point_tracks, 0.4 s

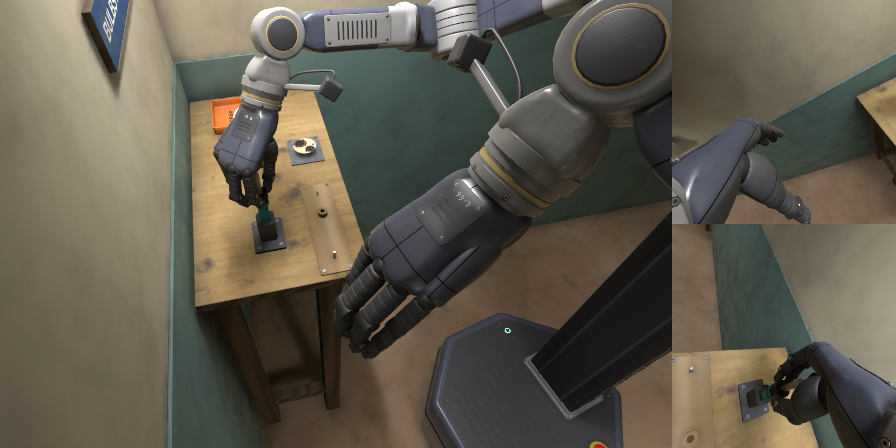R -121 -50 685, 1 62 79, -48 69 -54, 17, tips 15 31 124, 24 62 126, 6 63 126, -9 40 64, -21 39 58. L 61 62 391, 1 62 78, 91 -33 26, 96, tips 15 12 123, 21 -106 124, 4 -106 125, -13 -107 122, -28 -104 102. Base. Camera 619, 0 -62 -78
0: (246.8, 133.3, 0.590)
1: (266.2, 184.3, 0.695)
2: (253.0, 199.2, 0.675)
3: (0.015, 0.031, 0.124)
4: (0.024, 0.062, 0.126)
5: (0.006, 0.063, 0.126)
6: (-0.009, 0.040, 0.064)
7: (-0.021, 0.039, 0.058)
10: (422.2, 204.4, 0.297)
11: (454.7, 267.6, 0.406)
12: (344.9, 314.6, 0.376)
13: (0.015, 0.012, 0.123)
14: (0.021, -0.106, 0.124)
15: (0.004, -0.106, 0.125)
16: (-0.013, -0.107, 0.122)
17: (-0.028, -0.104, 0.102)
base: (0.000, 0.000, 0.000)

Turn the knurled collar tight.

0: (246.8, 133.3, 0.590)
1: (265.8, 190.8, 0.686)
2: (252.3, 193.5, 0.682)
3: (0.016, 0.040, 0.121)
4: (0.023, 0.054, 0.123)
5: (0.006, 0.057, 0.123)
6: (-0.009, 0.040, 0.060)
7: (-0.020, 0.040, 0.055)
10: (421.8, 205.2, 0.297)
11: (454.4, 268.3, 0.406)
12: (344.6, 315.3, 0.376)
